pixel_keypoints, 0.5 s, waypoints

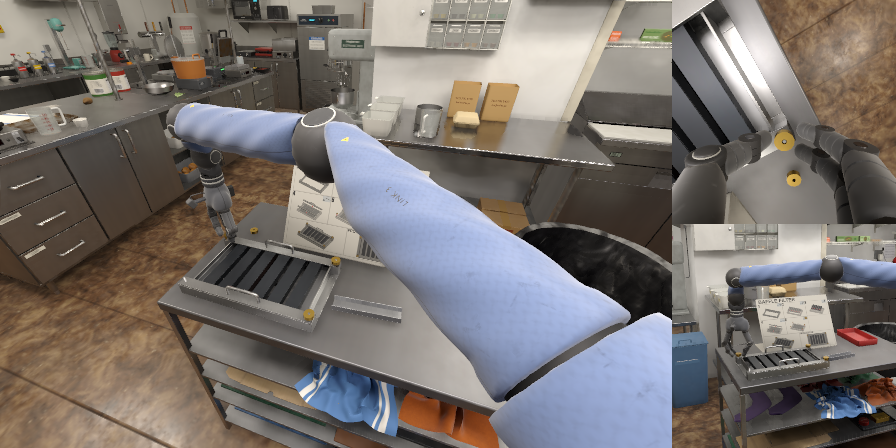R -347 27 938, 0 81 59, -63 -46 63, 30, tips 0 -27 177, 15 26 178, -15 25 178. Head -9 35. Camera 633, 0 -81 -58

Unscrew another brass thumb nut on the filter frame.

R383463500387518496395504504t500500500i500500500m500500500
